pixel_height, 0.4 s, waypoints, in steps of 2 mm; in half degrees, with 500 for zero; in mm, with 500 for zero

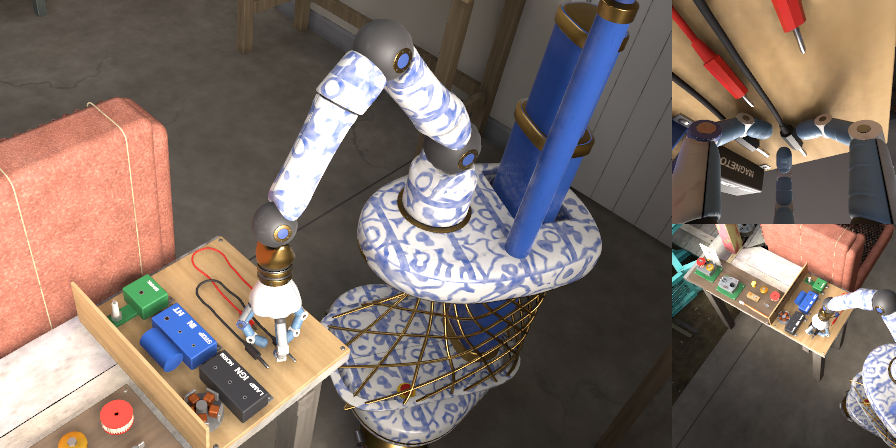R 9 1058 756, 7 96 -29, 96 -14 -24, 30, tips 0 -23 131, 20 12 131, -20 12 132. Camera 1787, 8 70 71, 99 -11 0

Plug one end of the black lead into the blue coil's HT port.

R275349363500500500494t500504501i497498501m504498500
